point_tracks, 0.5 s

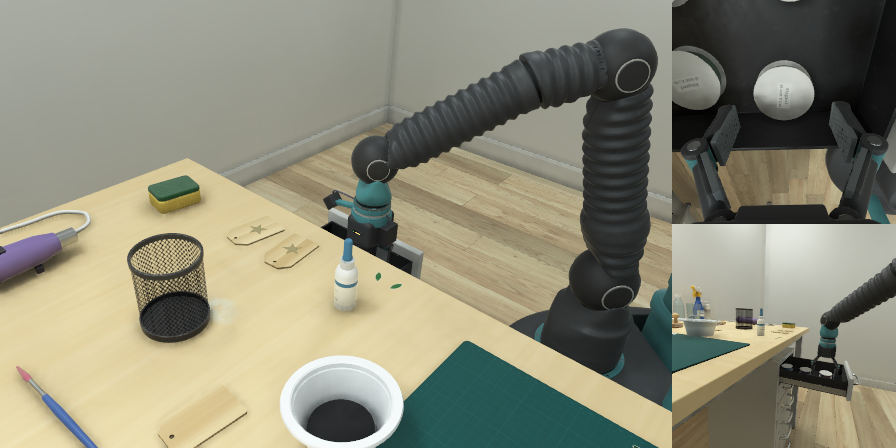R 56 94 1033, -4 84 54, 66 -38 65, 80. Camera 695, 3 -84 -54
0: (369.9, 218.8, 0.969)
1: (347.6, 286.8, 1.001)
2: (382.1, 262.7, 1.066)

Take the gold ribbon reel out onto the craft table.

0: (369.4, 228.0, 0.976)
1: (347.0, 295.0, 1.009)
2: (381.4, 270.4, 1.073)
